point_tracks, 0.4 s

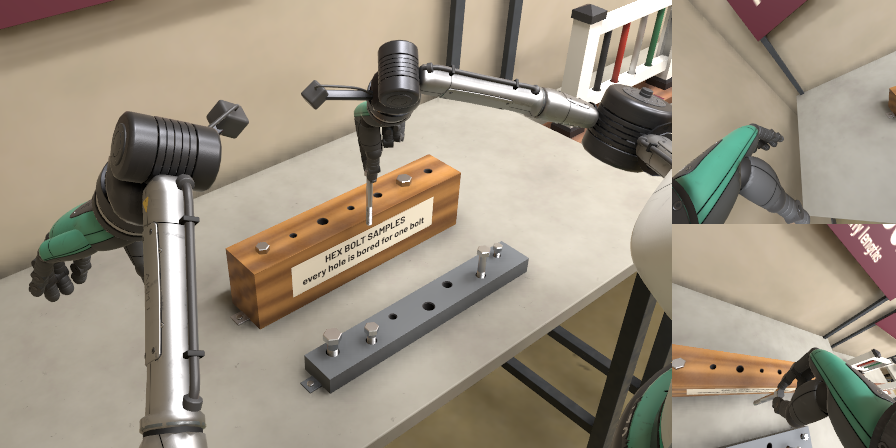R 50 -81 1114, 3 81 59, -15 -58 80, 2, tips 15 33 124, 17 58 125, 7 44 64, -10 41 57, -22 41 51. L -205 67 723, 2 80 60, 88 28 -39, 96, tips 15 12 123, 21 -106 124, 4 -106 125, -13 -107 122, -28 -104 102. Base. Camera 837, -1 -80 -60
0: (369.4, 92.9, 1.044)
1: (370.8, 171.6, 1.105)
2: (368.0, 163.7, 1.123)
3: (0.015, 0.033, 0.124)
4: (0.017, 0.058, 0.125)
5: (0.007, 0.044, 0.064)
6: (-0.010, 0.041, 0.057)
7: (-0.022, 0.041, 0.051)
10: (92.5, 189.3, 0.651)
11: (166.9, 314.1, 0.700)
12: (73.1, 275.7, 0.745)
13: (0.015, 0.012, 0.123)
14: (0.021, -0.106, 0.124)
15: (0.004, -0.106, 0.125)
16: (-0.013, -0.107, 0.122)
17: (-0.028, -0.104, 0.102)
base: (0.000, 0.000, 0.000)

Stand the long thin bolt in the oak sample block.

0: (350.4, 76.4, 1.105)
1: (352.4, 151.2, 1.168)
2: (350.2, 144.6, 1.184)
3: (0.016, 0.044, 0.120)
4: (0.018, 0.047, 0.121)
5: (0.007, 0.045, 0.062)
6: (-0.010, 0.044, 0.055)
7: (-0.022, 0.042, 0.051)
10: (92.2, 189.3, 0.651)
11: (166.7, 314.1, 0.700)
12: (72.8, 275.7, 0.745)
